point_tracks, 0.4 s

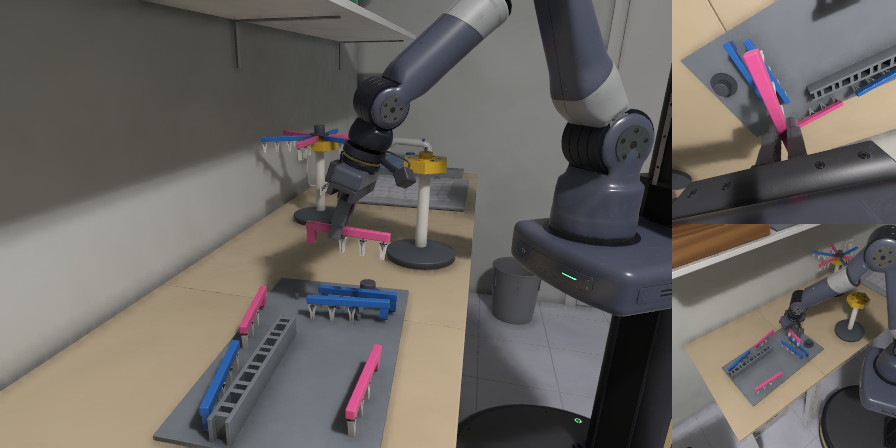R 3 12 789, -30 88 37, -36 25 -90, 11. Base. Camera 1178, 0 -95 -31
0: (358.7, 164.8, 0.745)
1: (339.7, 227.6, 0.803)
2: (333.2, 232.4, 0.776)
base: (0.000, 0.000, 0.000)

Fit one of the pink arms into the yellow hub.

0: (397.7, 127.9, 0.802)
1: (380.0, 189.9, 0.858)
2: (374.3, 191.2, 0.843)
